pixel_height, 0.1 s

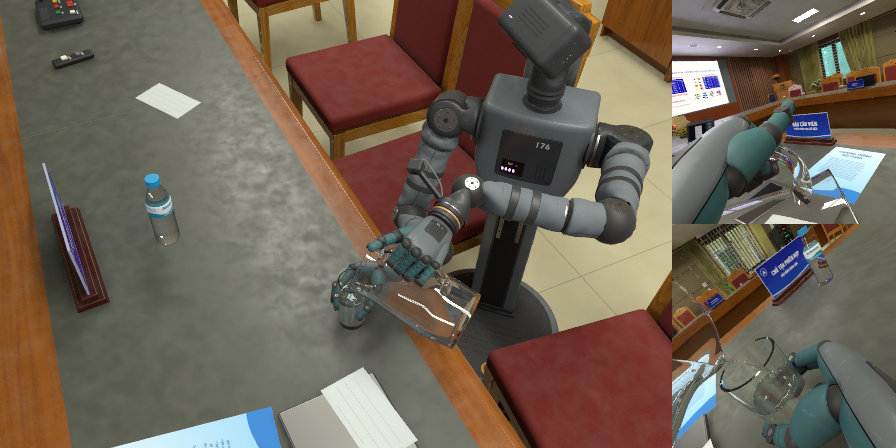R 12 1048 791, -50 34 -79, -84 1 54, 35, tips 15 15 124, 26 64 125, 11 66 126, -10 43 56, -22 42 51. L 73 864 715, -64 69 -34, 21 58 79, 0, tips 64 -96 80, 22 -39 59, 5 -42 53, -12 -43 55, -29 -45 61. Camera 1101, -1 72 70, 100 1 0

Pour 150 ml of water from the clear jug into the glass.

R346306053500500500485t504543486i494477491m494477490r500499501l500500500 L386277236503500503500t500500500i501499500m500497500r500498498l500499500
